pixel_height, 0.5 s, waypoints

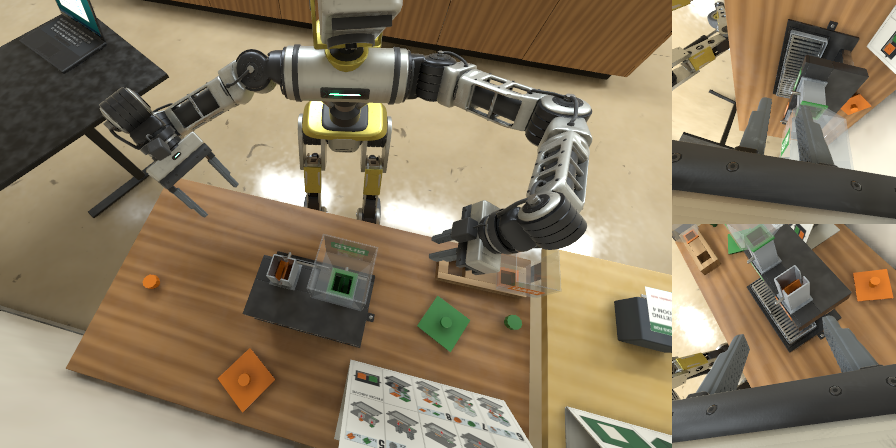R -250 555 294, 56 71 -43, -61 0 -79, 78. L 195 559 183, -43 90 11, -26 0 -97, 27. Base. Camera 933, 0 92 39, 100 1 0

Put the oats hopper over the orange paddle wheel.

R216196378 L490262293484499443505 B500500500
